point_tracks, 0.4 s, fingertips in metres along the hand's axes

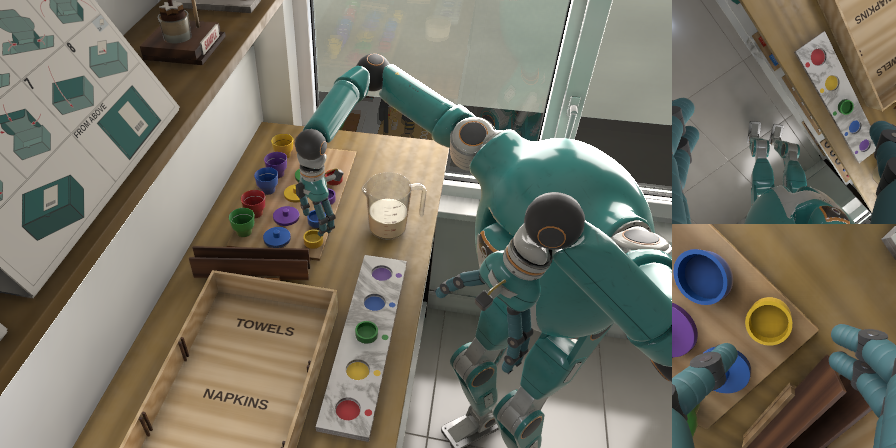R -53 -10 1598, 2 74 67, 56 55 -62, 70, tips 0 -44 145, 12 43 147, -12 43 147. L 215 153 948, -25 67 70, -63 -66 40, 126, tips 0 75 145, 12 -74 147, -12 -74 147. Base. Camera 1170, -3 -74 -67
0: (312.1, 182.4, 1.518)
1: (305.1, 209.7, 1.626)
2: (324.0, 228.8, 1.570)
3 thumb: (0.000, -0.044, 0.145)
4 index: (0.012, 0.043, 0.147)
5 middle: (-0.012, 0.043, 0.147)
10: (512.1, 275.5, 0.865)
11: (442.7, 290.0, 0.978)
12: (512.4, 359.7, 0.918)
13 thumb: (0.000, 0.075, 0.145)
14 index: (0.012, -0.074, 0.147)
15 middle: (-0.012, -0.074, 0.147)
base: (0.000, 0.000, 0.000)

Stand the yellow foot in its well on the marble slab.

0: (310.3, 182.5, 1.539)
1: (303.5, 209.3, 1.648)
2: (322.1, 228.2, 1.592)
3 thumb: (0.000, -0.045, 0.145)
10: (512.0, 275.3, 0.865)
11: (442.6, 290.0, 0.978)
12: (512.3, 359.6, 0.918)
